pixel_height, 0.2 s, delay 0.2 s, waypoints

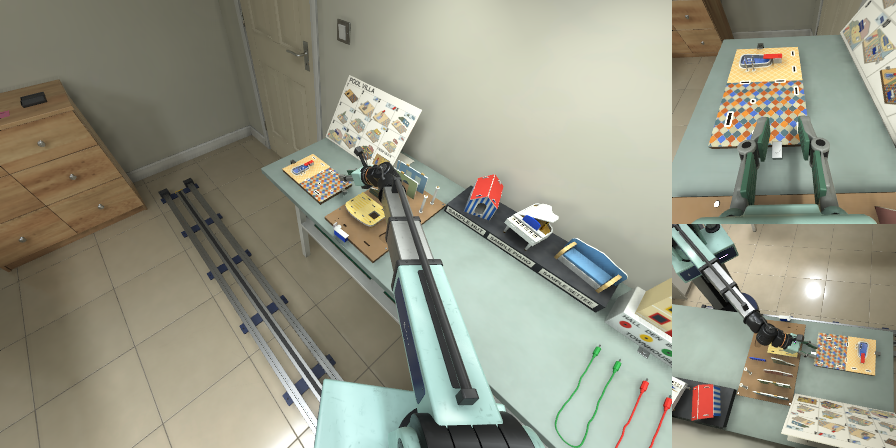R 42 715 852, -55 53 65, 76 0 65, 34. Base. Camera 789, 0 77 64, 100 0 0

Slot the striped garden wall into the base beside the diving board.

R364175094502500501500 B500500500
